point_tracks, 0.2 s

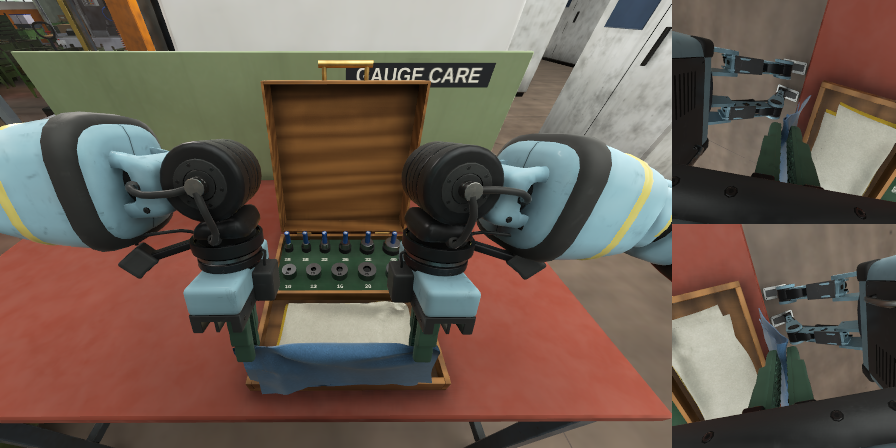R 106 153 312, 0 93 36, -1 36 -93, 9. L -110 151 309, 1 94 35, -1 -35 94, 8. Base. Head 0 41. Camera 518, 0 -75 -66
0: (432.4, 260.7, 0.269)
1: (415.8, 335.8, 0.325)
2: (422.8, 354.4, 0.299)
10: (231.4, 258.9, 0.267)
11: (250.4, 335.4, 0.323)
12: (243.0, 353.9, 0.296)
base: (0.000, 0.000, 0.000)
head: (-0.001, 0.720)

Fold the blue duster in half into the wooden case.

0: (432.3, 260.7, 0.268)
1: (416.0, 336.6, 0.324)
2: (422.3, 353.4, 0.300)
10: (231.4, 258.9, 0.267)
11: (250.3, 335.6, 0.322)
12: (243.1, 353.6, 0.296)
head: (0.001, 0.720)
